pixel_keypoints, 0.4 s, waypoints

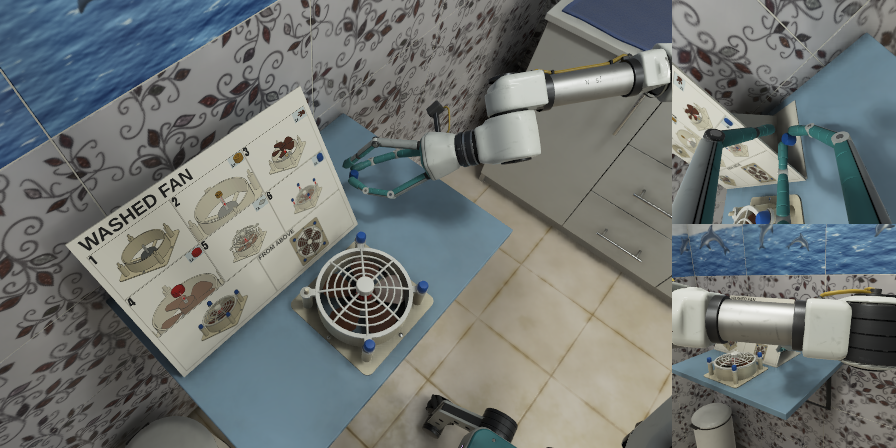R 35 -99 926, -86 13 49, 47 53 71, 21, tips 0 -22 199, 13 6 200, -13 6 200. Base. Camera 829, 2 -52 -85

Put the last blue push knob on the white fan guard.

R579467415511477425518490415t500499500i493499498m506499499 B500500500
